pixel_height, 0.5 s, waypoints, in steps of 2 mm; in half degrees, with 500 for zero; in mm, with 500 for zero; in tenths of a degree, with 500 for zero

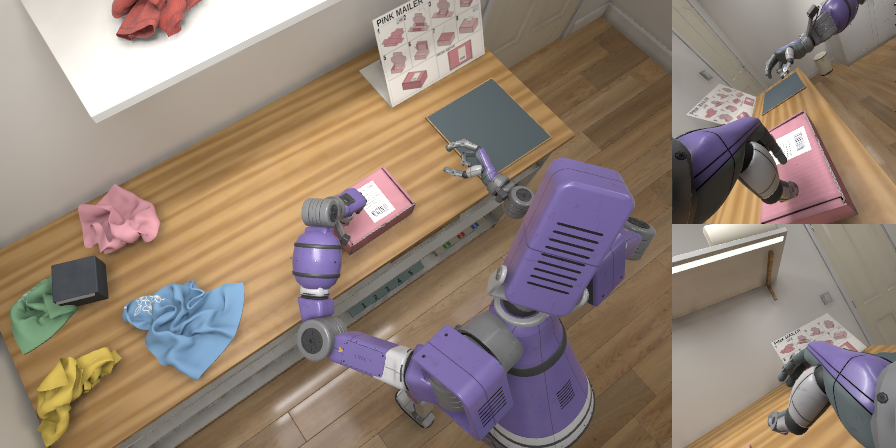R 341 1206 727, -91 32 25, 15 -31 94, 45, tips 15 17 124, 24 76 125, 7 77 125, -10 40 66. L 66 1247 566, 1 100 6, -69 5 -72, 17, tips 15 -24 125, 15 -69 126, 6 -44 75, -10 -40 66. Base. Camera 2212, 2 92 40, 100 -2 0

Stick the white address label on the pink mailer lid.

R449158503500500500499t500500500i500500500m500499500r500500500 L314230496500500500513t500510500i500490500m500500500r500500500
